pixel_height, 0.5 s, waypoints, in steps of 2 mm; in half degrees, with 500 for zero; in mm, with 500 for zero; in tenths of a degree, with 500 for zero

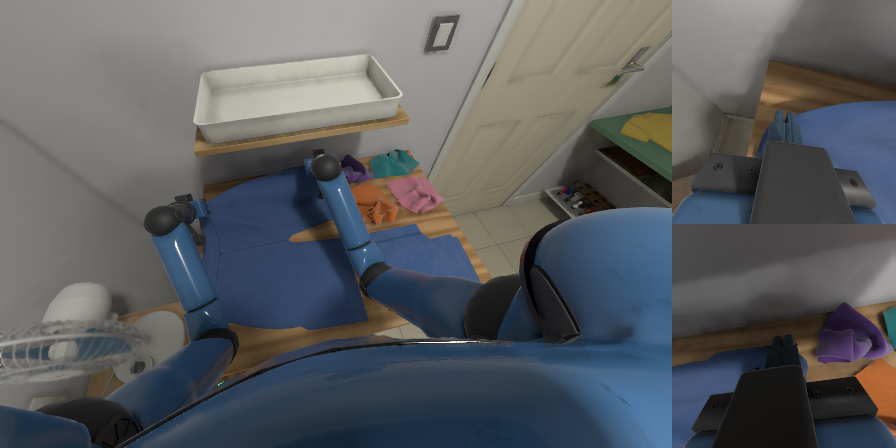R -68 542 616, -20 58 79, 97 0 25, 4. L -445 583 458, -19 65 74, 97 0 25, 4. Base. Camera 1450, 0 84 55, 100 0 0

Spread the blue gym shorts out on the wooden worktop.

R318163467500500500502 L198206438500500500498 B500500500
